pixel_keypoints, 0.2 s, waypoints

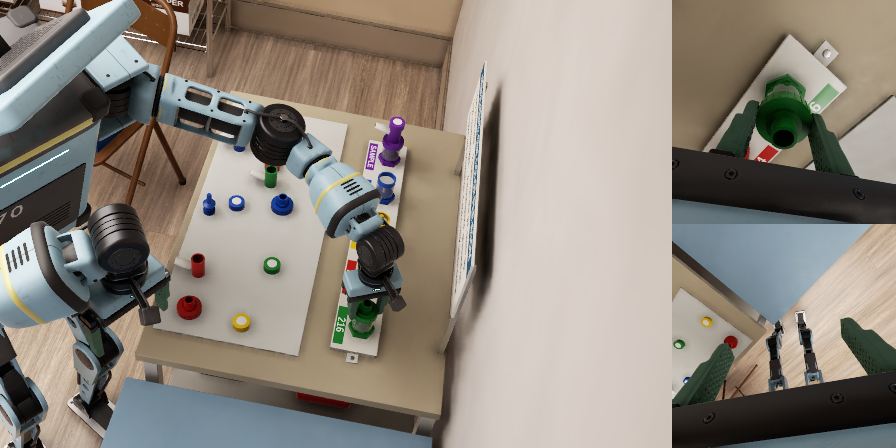R -311 152 1284, -11 64 76, -68 51 -53, 110. L 62 179 1767, -11 64 76, -95 16 -27, 51. Base. Camera 1534, 11 -64 -76

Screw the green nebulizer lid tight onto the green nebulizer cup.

R289578500 L537575500514621506543632494 B500500500
